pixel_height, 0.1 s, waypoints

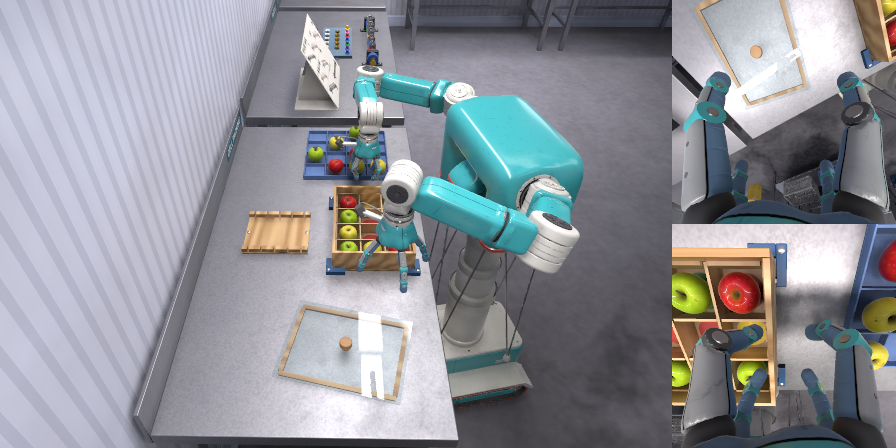R 90 947 1304, -4 100 0, 71 3 70, 61, tips 0 -37 123, 37 0 123, 0 37 123, -37 0 123. L 121 772 734, 0 100 0, -20 0 98, 126, tips 0 73 123, 73 0 123, 0 -73 123, -73 0 123. Base. Camera 1067, 0 67 74, 100 0 0

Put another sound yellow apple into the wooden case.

R367166120501500503500t500500500i500500500m500501500r500500500 L392261296500500500500 B500500500
